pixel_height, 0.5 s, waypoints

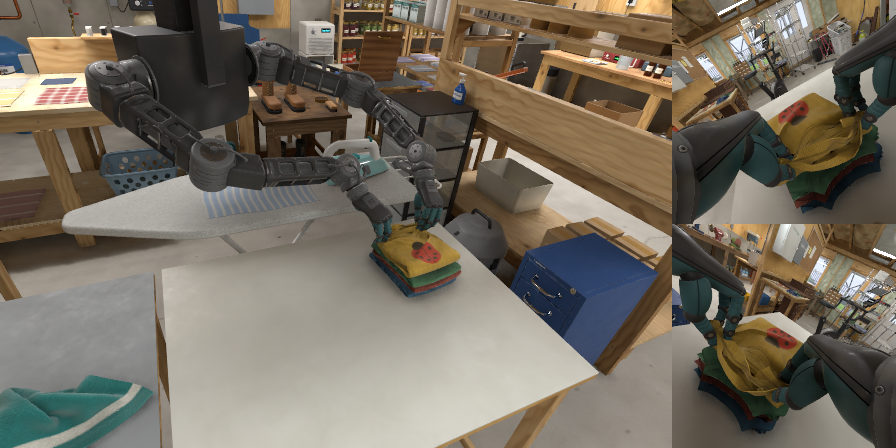R 169 650 884, 22 97 -3, 64 -17 -75, 1, tips 17 35 125, 22 51 126, 8 50 125, -13 47 121. L 291 648 942, -10 97 -21, -33 16 93, 3, tips 16 -33 125, 22 -51 126, 9 -51 126, -13 -47 122. Base. Camera 740, 3 57 82, 100 -5 0

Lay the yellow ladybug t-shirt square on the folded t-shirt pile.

R380235088502500502499t498503497i499507499m496511500r500514501 L418224091501500500497t500496497i499495499m495490498r499483502 B500500500
